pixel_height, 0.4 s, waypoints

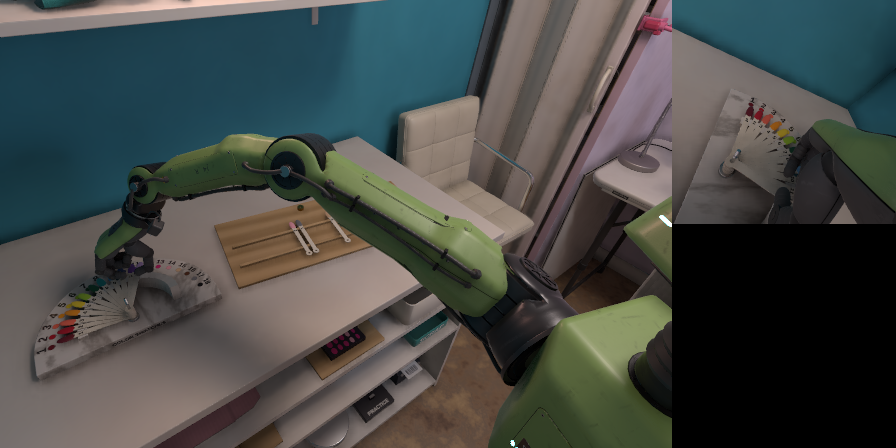R -379 592 529, 8 100 1, -97 8 -23, 6, tips 18 32 106, 18 62 108, 7 43 74, -10 40 66. Base. Camera 659, 3 64 77, 100 -4 0

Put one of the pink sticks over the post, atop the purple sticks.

R160247079494496505501t500500500i500500500m500500500r500500499 B500500500
